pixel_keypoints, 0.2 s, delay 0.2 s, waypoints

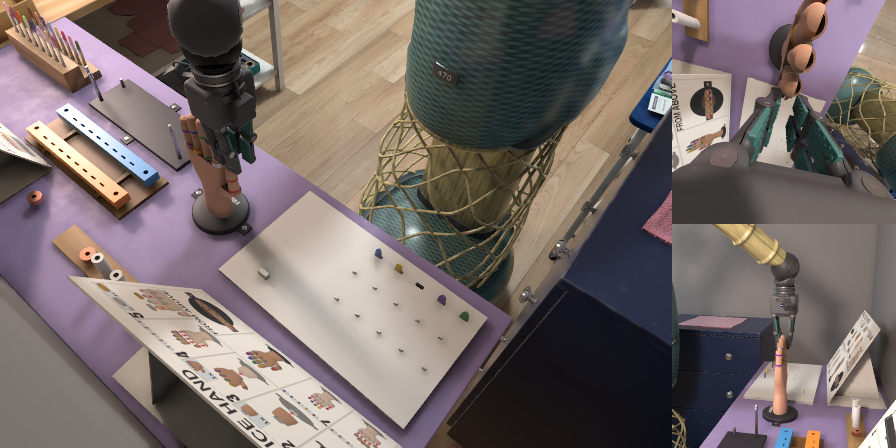R -158 -110 794, -2 57 82, 64 -62 45, 18. Camera 1628, 2 -57 -82

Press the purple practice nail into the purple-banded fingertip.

R382273462386381466405360467
